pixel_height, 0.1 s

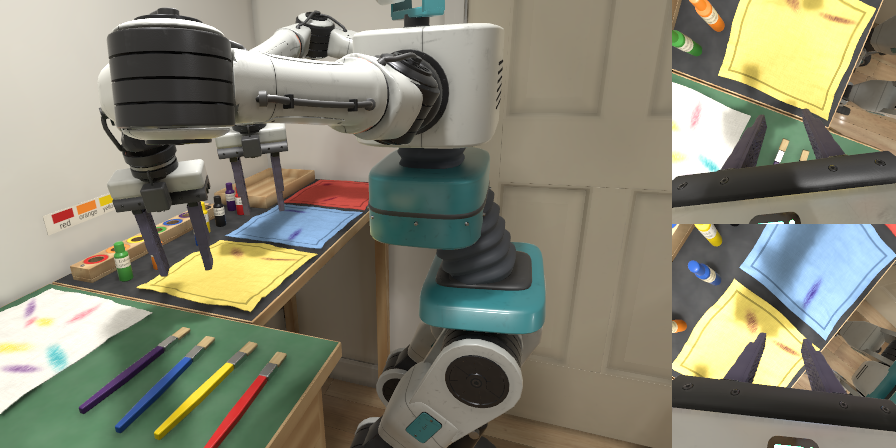R -161 286 908, 3 98 17, 99 -5 11, 58. L -258 306 687, 3 98 21, 99 -6 11, 59. Base. Camera 397, -2 34 94, 100 5 0

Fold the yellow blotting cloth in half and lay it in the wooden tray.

R259214091503518502493 L187265077504518502493 B500500500
